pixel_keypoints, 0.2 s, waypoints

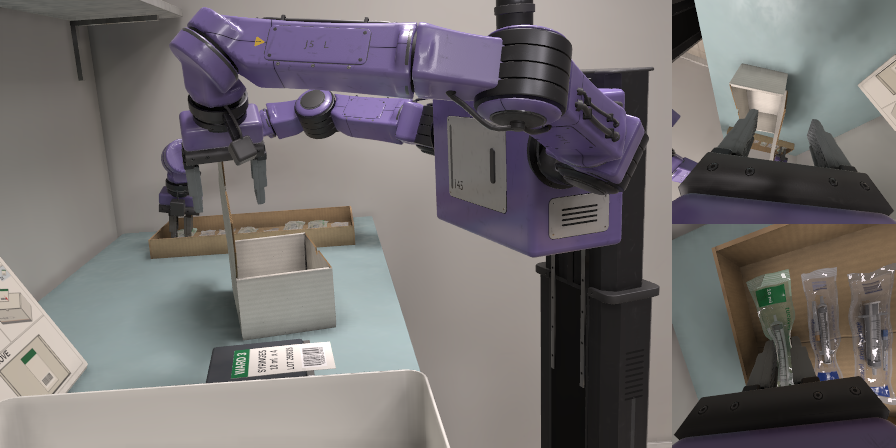R -378 30 1663, -10 88 46, 100 9 4, 22. L -141 -38 895, -2 74 68, -97 14 -19, 70. Base. Camera 391, -7 -97 -22

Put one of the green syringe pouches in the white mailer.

R345446499338512499352513499 L383341501357463501425449501 B500500500
